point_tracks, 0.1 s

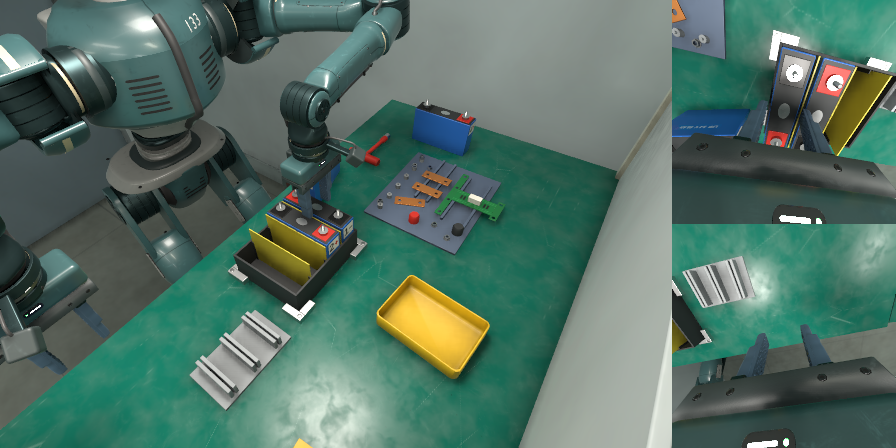R -317 149 471, 4 68 73, -59 61 -53, 46. L -38 -41 742, 5 68 73, -60 61 -52, 46. Base. Camera 1425, -4 -68 -73
0: (12.5, 290.2, 0.384)
1: (100.9, 324.1, 0.489)
2: (50.0, 365.9, 0.454)
10: (309.5, 150.9, 0.653)
11: (304.6, 211.7, 0.724)
12: (325.8, 191.9, 0.759)
base: (0.000, 0.000, 0.000)

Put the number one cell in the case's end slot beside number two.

0: (12.1, 290.0, 0.383)
1: (100.7, 324.0, 0.489)
2: (49.7, 365.7, 0.454)
10: (308.6, 141.2, 0.640)
11: (303.6, 204.1, 0.711)
12: (325.3, 184.3, 0.746)
